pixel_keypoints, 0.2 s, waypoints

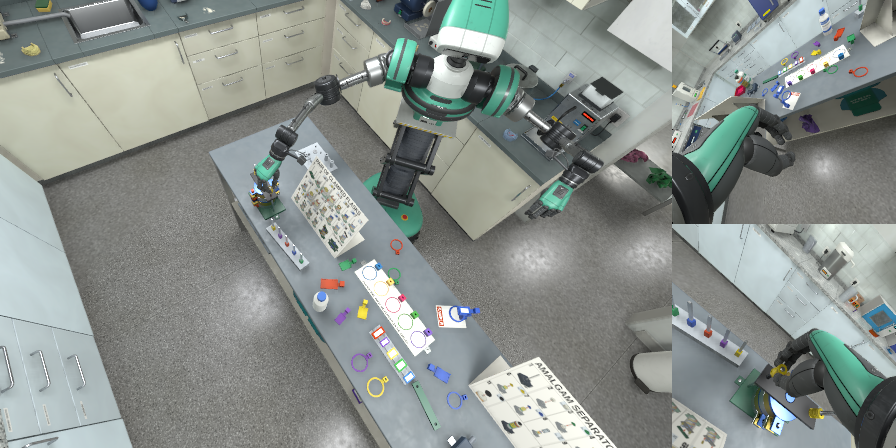R -254 -141 1194, -10 50 86, -71 57 -42, 8, tips 16 35 124, 24 57 126, 6 59 125, -10 43 56, -22 41 51. L 709 -49 1116, -10 46 88, 62 -67 41, 18, tips 15 -31 124, 23 -64 125, 6 -63 125, -10 -40 66, -22 -39 59. Base. Camera 1214, 10 -45 -88

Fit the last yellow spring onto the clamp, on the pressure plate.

R431416505436445503432447507t503517494i497489496m500492496r500500500l501500500 L717451500t500501500i500500500m500500500r500500500l500500500 B500500500
